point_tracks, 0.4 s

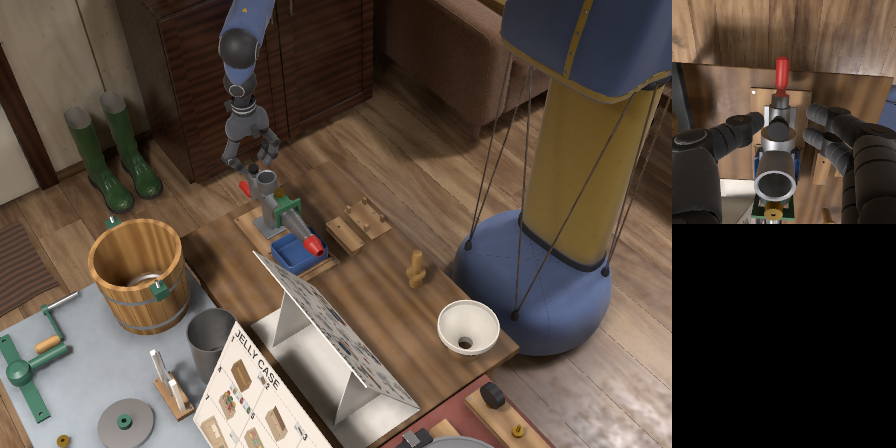R -215 -160 2030, 3 65 76, 81 -46 36, 46, tips 0 -34 176, 15 35 178, -15 35 178. Base. Camera 1621, -3 -65 -76
0: (246.2, 126.2, 1.939)
1: (240.6, 166.4, 2.018)
2: (262.6, 155.3, 2.042)
3: (0.000, -0.034, 0.176)
4: (0.015, 0.035, 0.178)
5: (-0.015, 0.035, 0.178)
base: (0.000, 0.000, 0.000)

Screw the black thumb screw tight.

0: (245.8, 127.9, 1.935)
1: (240.8, 167.8, 2.015)
2: (261.5, 157.4, 2.037)
3: (0.000, -0.031, 0.176)
4: (0.015, 0.031, 0.178)
5: (-0.015, 0.031, 0.178)
base: (0.000, 0.000, 0.001)
